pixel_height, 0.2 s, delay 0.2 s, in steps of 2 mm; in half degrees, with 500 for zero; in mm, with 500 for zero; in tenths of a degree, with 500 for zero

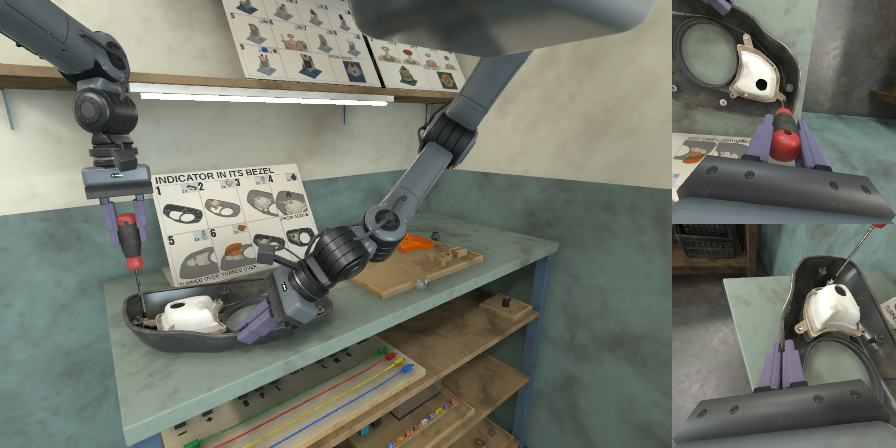R -153 321 507, -76 65 0, -33 -39 86, 6. L -365 174 580, 3 100 -5, -87 0 -50, 32. Base. Camera 1217, -1 26 96, 100 2 0

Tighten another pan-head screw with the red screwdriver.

R247331448501500500494 L128237520501588500469
